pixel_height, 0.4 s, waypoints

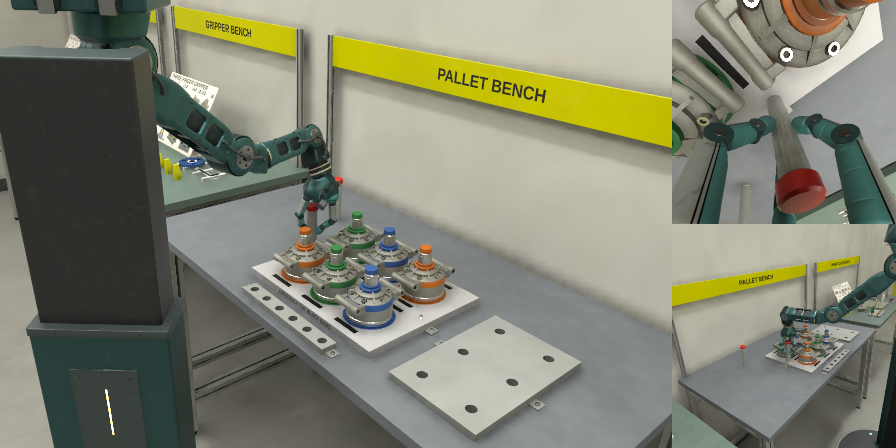R -48 685 1497, -20 97 11, -87 -23 44, 21, tips 0 -20 153, 16 9 152, -15 9 152. Base. Camera 764, 1 41 91, 100 -2 0

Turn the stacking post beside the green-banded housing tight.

R311225080499595501486t500519491i480488488m519488488 B500500499
